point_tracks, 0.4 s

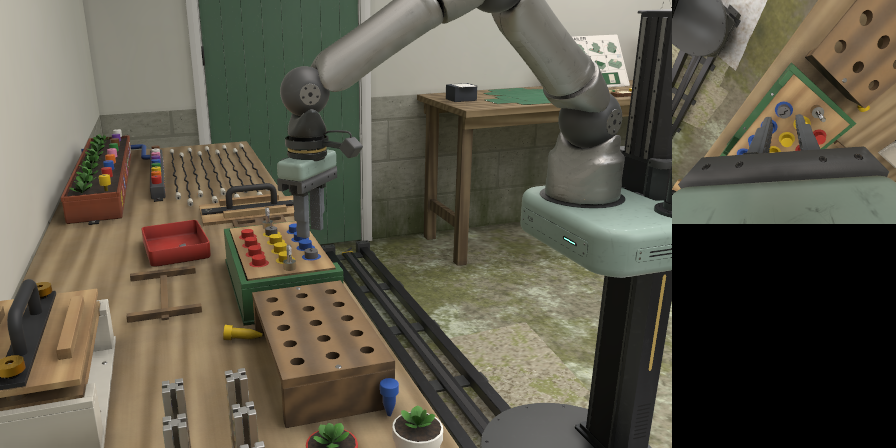R -43 4 1074, 2 94 33, -50 29 -82, 33. Camera 486, -3 -94 -33
0: (306.5, 155.2, 1.034)
1: (317.3, 220.6, 1.095)
2: (300.6, 230.0, 1.052)

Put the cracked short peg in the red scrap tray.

0: (307.4, 176.2, 1.046)
1: (318.1, 239.8, 1.107)
2: (301.6, 249.8, 1.064)
